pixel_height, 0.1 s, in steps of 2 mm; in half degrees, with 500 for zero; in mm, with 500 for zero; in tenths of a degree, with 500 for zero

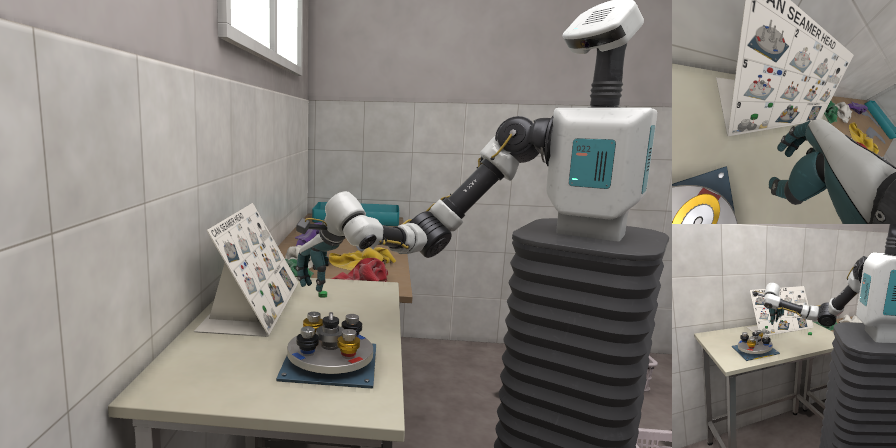R -50 395 1204, 1 100 -1, -61 1 80, 39, tips 15 20 125, 24 74 125, 6 74 125, -10 40 66, -22 39 59. Base. Camera 1379, 0 20 98, 100 -2 0

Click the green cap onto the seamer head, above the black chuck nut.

R306277490501517500499t500500500i500500500m500500500r500500500l501500500 B500500500
